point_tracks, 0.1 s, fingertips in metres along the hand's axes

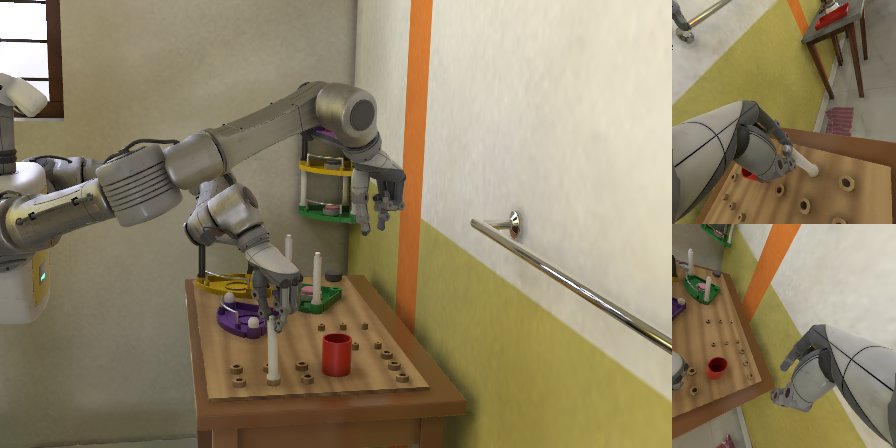R 65 0 1481, -3 97 22, 62 -15 77, 17, tips 15 27 134, 17 75 135, 7 47 80, -11 43 71. L -114 185 1590, -2 98 21, -84 -13 53, 2, tips 16 -37 134, 24 -63 136, 7 -47 74, -11 -43 66. Base. Camera 663, 3 -98 -22
0: (375.6, 154.9, 1.455)
1: (366.2, 224.8, 1.467)
2: (378.8, 221.6, 1.495)
3 thumb: (0.015, 0.027, 0.134)
4 index: (0.017, 0.075, 0.135)
5 middle: (0.007, 0.047, 0.080)
6 ring: (-0.011, 0.043, 0.071)
10: (274.4, 259.6, 1.564)
11: (269.5, 320.6, 1.595)
12: (278.9, 322.8, 1.584)
13 thumb: (0.016, -0.037, 0.134)
14 index: (0.024, -0.063, 0.136)
15 middle: (0.007, -0.047, 0.074)
16 ring: (-0.011, -0.043, 0.066)
base: (0.000, 0.000, 0.000)

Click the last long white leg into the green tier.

0: (375.6, 154.9, 1.455)
1: (366.3, 224.8, 1.467)
2: (378.7, 221.6, 1.495)
3 thumb: (0.015, 0.028, 0.134)
4 index: (0.017, 0.074, 0.135)
6 ring: (-0.011, 0.044, 0.070)
10: (274.6, 258.6, 1.564)
11: (270.2, 319.7, 1.595)
12: (278.7, 321.7, 1.584)
13 thumb: (0.019, -0.062, 0.124)
14 index: (0.022, -0.039, 0.124)
15 middle: (0.007, -0.047, 0.072)
16 ring: (-0.011, -0.044, 0.063)
